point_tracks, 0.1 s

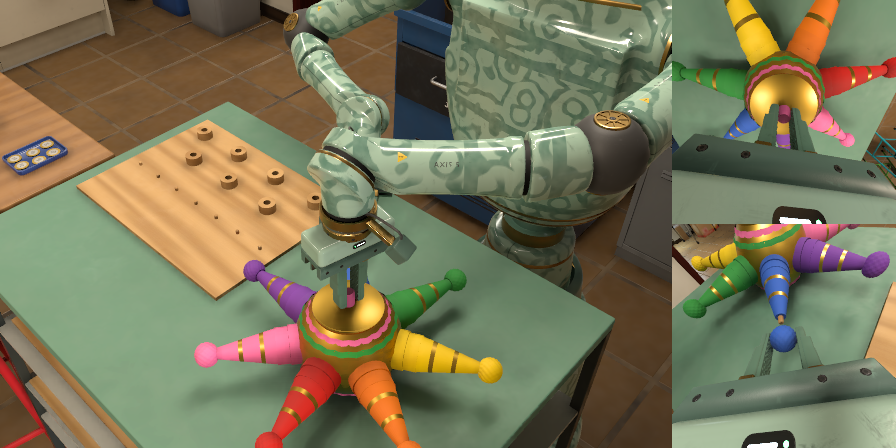R 35 16 1171, -6 96 -29, -100 -4 6, 32. L 17 92 944, 1 76 65, -84 36 -40, 16. Base. Camera 1700, -2 -76 -65
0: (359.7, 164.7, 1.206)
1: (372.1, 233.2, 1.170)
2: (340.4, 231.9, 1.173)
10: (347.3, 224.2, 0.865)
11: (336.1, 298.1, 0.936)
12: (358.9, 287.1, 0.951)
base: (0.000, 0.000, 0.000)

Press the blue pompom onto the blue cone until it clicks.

0: (359.2, 169.2, 1.199)
1: (361.8, 237.7, 1.163)
2: (349.6, 237.2, 1.164)
10: (347.0, 230.0, 0.871)
11: (341.1, 299.9, 0.946)
12: (353.6, 293.8, 0.954)
